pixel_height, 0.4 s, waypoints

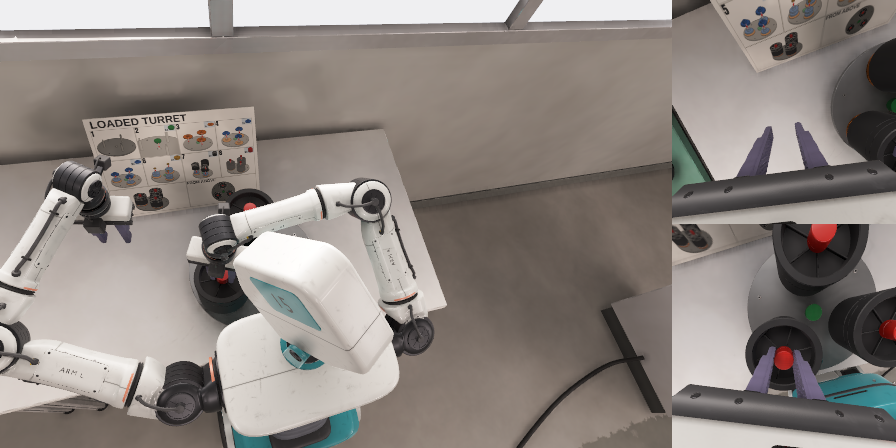R -70 1013 317, 0 100 0, 99 0 -14, 32. L -323 993 390, 0 100 0, 100 0 7, 41. Base. Camera 1196, 19 89 42, 98 -20 0

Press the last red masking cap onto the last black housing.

R222274188500500500490 L115235203 B500500500
